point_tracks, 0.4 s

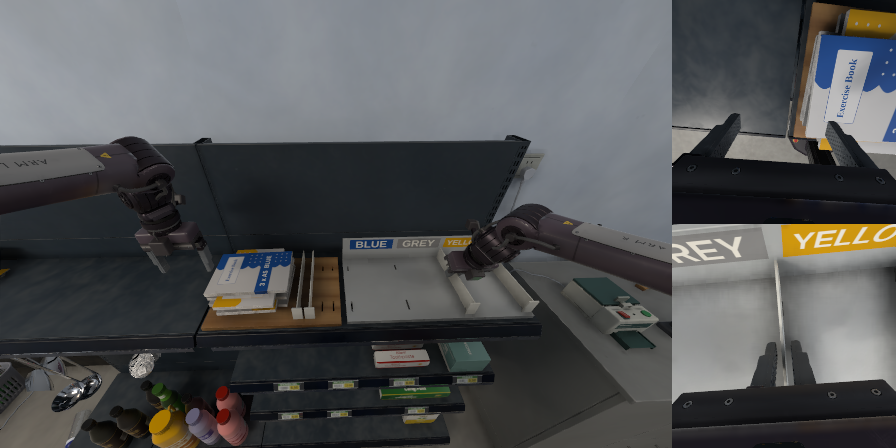R 351 146 671, -1 49 87, 100 -2 3, 16. L -374 106 563, 0 82 58, 100 -3 4, 100. Base. Camera 1595, 0 -81 -58
0: (474.5, 257.5, 0.567)
1: (446.3, 272.0, 0.671)
2: (458.1, 271.6, 0.672)
10: (164.9, 226.8, 0.493)
11: (210.3, 264.4, 0.565)
12: (161.5, 266.1, 0.561)
base: (0.000, 0.000, 0.000)

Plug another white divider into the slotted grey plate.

0: (477.0, 245.1, 0.542)
1: (447.4, 262.5, 0.645)
2: (459.6, 262.2, 0.646)
10: (164.8, 226.8, 0.493)
11: (210.2, 264.5, 0.565)
12: (161.4, 266.2, 0.561)
